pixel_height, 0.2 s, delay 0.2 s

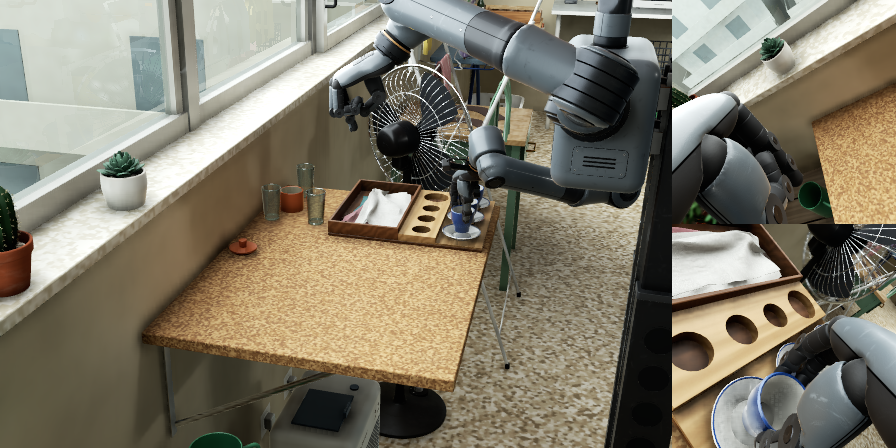R 300 717 1782, 1 100 0, -11 1 99, 47, tips 17 15 124, 26 78 125, 6 78 124, -13 42 57. L 31 384 1354, 0 100 1, 100 0 -2, 0, tips 23 -44 81, 23 -47 124, 6 -44 75, -13 -40 67. Base. Camera 794, 0 39 92, 100 0 0

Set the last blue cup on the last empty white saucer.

R461215067500500500485t501514499i499493499m500494498r500499500 L353124410t500500500i500500500m500500501r500501501 B500500500
